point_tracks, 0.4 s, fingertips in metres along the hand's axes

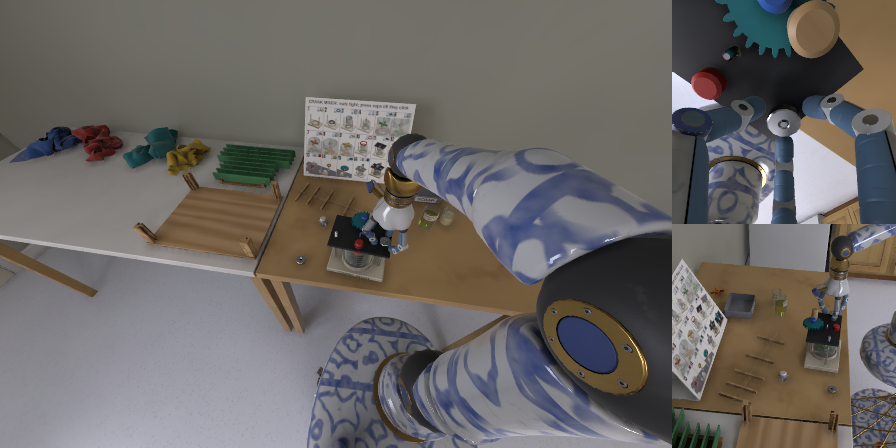R 128 42 581, 0 63 78, 100 0 0, 37, tips 0 -26 147, 23 13 147, -23 13 146. Base. Camera 624, 0 -63 -77
0: (393.8, 207.4, 0.488)
1: (373.4, 239.2, 0.581)
2: (395.3, 239.1, 0.582)
3 thumb: (0.000, -0.026, 0.147)
4 index: (0.023, 0.013, 0.147)
5 middle: (-0.023, 0.013, 0.146)
base: (0.000, 0.000, 0.000)

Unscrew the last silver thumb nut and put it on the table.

0: (393.8, 207.9, 0.488)
1: (375.2, 233.9, 0.592)
2: (394.0, 245.3, 0.570)
3 thumb: (0.000, -0.026, 0.146)
5 middle: (-0.023, 0.013, 0.147)
